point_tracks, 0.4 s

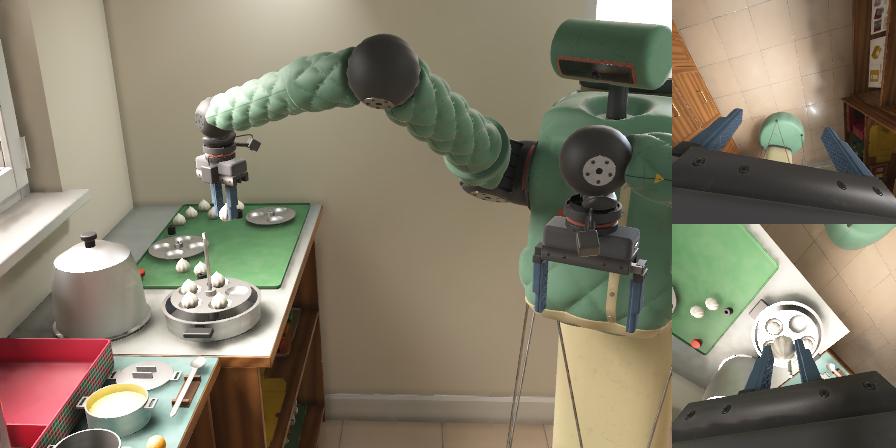R -239 -27 1736, 4 93 36, 79 19 -59, 30. L 330 116 1061, 5 93 36, -84 -16 52, 110. Base. Camera 830, -5 -93 -36
0: (219.7, 157.3, 1.693)
1: (216.9, 208.3, 1.751)
2: (233.2, 212.5, 1.722)
10: (590.2, 226.4, 1.017)
11: (536.5, 300.2, 1.094)
12: (634.8, 321.3, 1.027)
base: (0.000, 0.000, 0.000)

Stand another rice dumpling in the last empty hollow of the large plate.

0: (222.7, 159.6, 1.657)
1: (220.1, 211.7, 1.714)
2: (236.4, 215.9, 1.685)
10: (590.6, 226.5, 1.017)
11: (536.9, 300.4, 1.094)
12: (635.2, 321.6, 1.027)
